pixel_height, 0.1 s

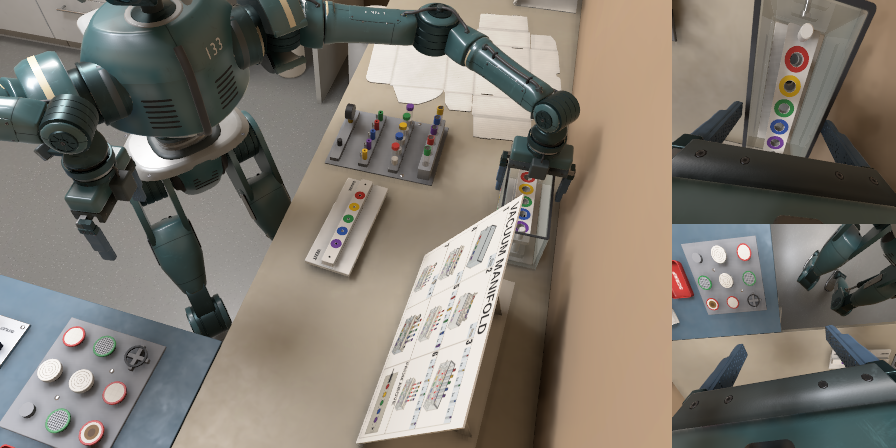R -368 684 542, -1 100 0, 17 1 98, 110. L 367 882 762, 0 100 0, 95 0 -30, 110. Base. Camera 992, -3 79 61, 100 4 0

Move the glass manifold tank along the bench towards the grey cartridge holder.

R122222308 L526194091 B500500500
